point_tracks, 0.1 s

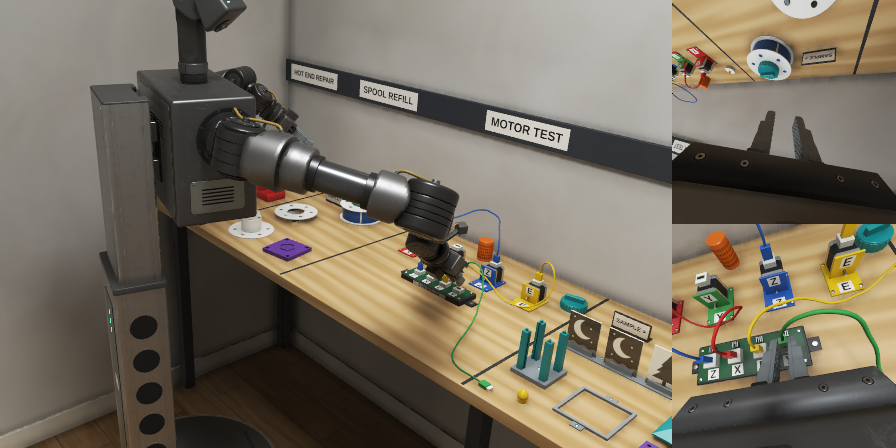R 302 137 1683, 49 52 70, 66 31 -69, 12. L -88 -261 2121, 73 56 39, -18 -38 91, 26. Base. Camera 1615, 3 -92 -38
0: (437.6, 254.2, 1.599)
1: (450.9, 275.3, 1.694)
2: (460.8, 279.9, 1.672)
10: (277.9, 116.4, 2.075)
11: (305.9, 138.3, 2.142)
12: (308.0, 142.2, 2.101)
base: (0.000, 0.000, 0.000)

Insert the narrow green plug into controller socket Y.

0: (437.4, 255.9, 1.601)
1: (452.6, 277.7, 1.692)
2: (458.8, 280.7, 1.678)
